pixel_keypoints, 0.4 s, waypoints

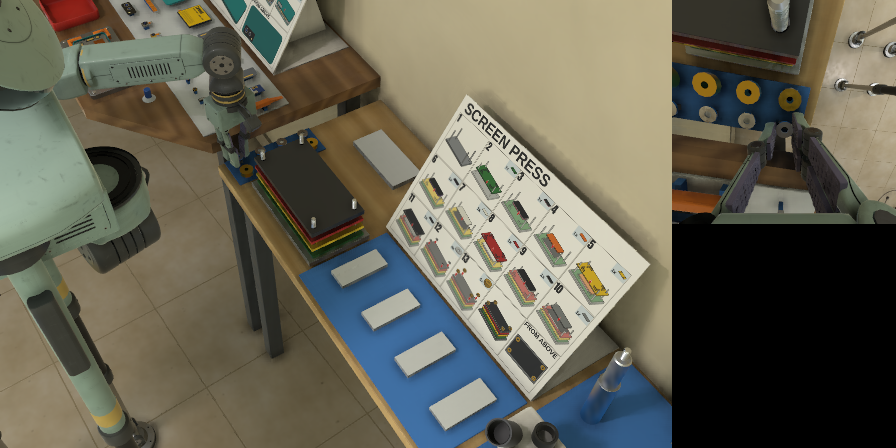R -199 -146 1510, 1 64 77, -76 51 -41, 20. Camera 1099, -1 -64 -77

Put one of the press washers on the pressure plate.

R400291452414357454399369455
